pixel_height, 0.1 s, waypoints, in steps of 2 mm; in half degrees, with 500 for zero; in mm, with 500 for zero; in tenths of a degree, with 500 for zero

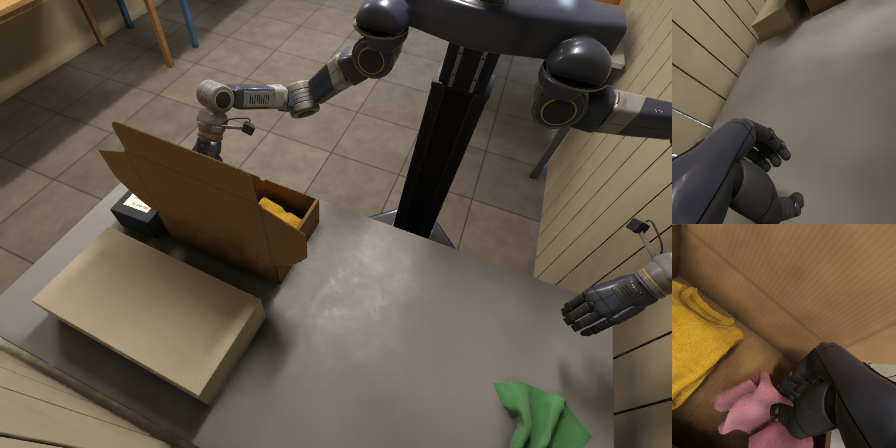R -295 760 664, 2 100 5, -40 5 -91, 0, tips 14 35 124, 22 49 125, 5 49 126, -13 47 121, -28 50 109. L 548 734 314, 0 100 0, 96 0 28, 40, tips 15 -19 124, 21 -74 125, 4 -74 125, -12 -75 122, -28 -77 110. Base. Camera 1642, 3 81 59, 100 -4 0

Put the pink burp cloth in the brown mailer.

R216194431500500500500t505536482i497479489m500489494r500500500l500500500 L579311454500499500500t500500500i500500500m500500500r500500500l500500500 B500500500
